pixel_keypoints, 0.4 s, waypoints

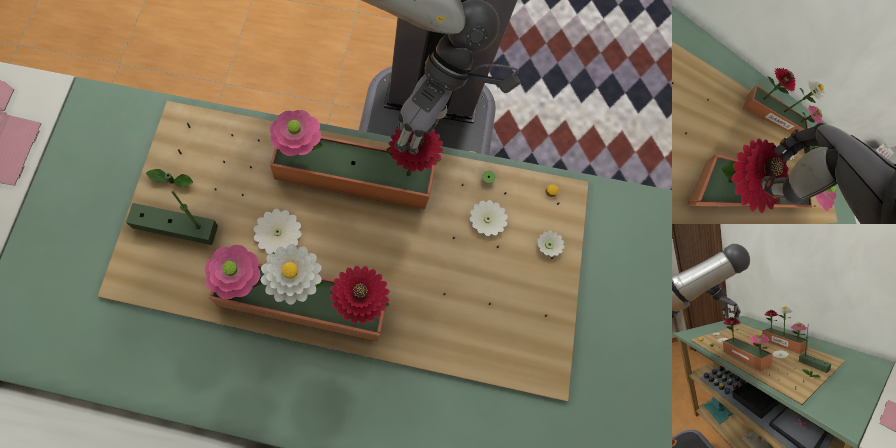R 136 -139 960, 2 32 95, -68 70 -22, 31, tips 12 18 104, 20 60 105, 5 62 105, -8 34 53. Base. Camera 1859, -1 -32 -95

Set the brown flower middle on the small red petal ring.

R593308493594350495571385493t500500500i500501500m501499500r500500502 B500500500
